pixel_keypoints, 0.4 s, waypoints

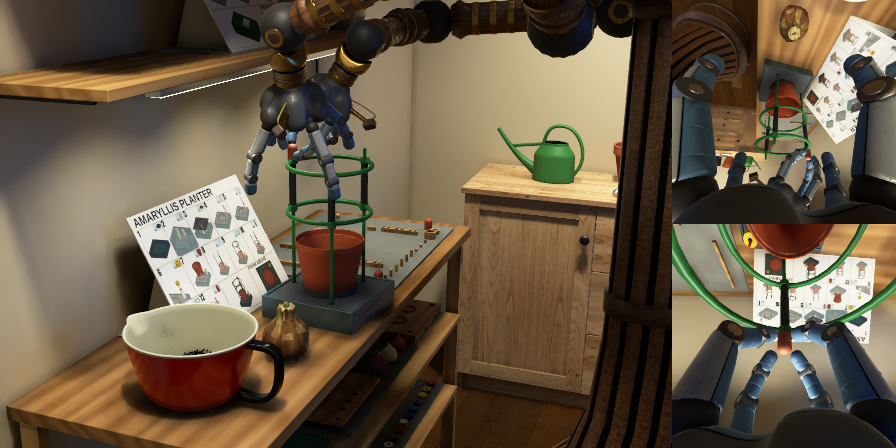R -87 -171 1969, -52 74 42, -80 -25 -55, 35, tips 0 -27 179, 28 0 179, 0 28 179, -28 0 179. L -66 -114 1688, 7 77 64, -82 41 -40, 195, tips 0 110 179, 110 0 179, 0 -110 179, -110 0 179. Base. Camera 775, 0 -96 -29

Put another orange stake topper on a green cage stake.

R514298507500371507476359508t500500500i500500500m500500499r500500500 L458328500416442500510377500t500499501i500500500m500500500r500500500 B500500500
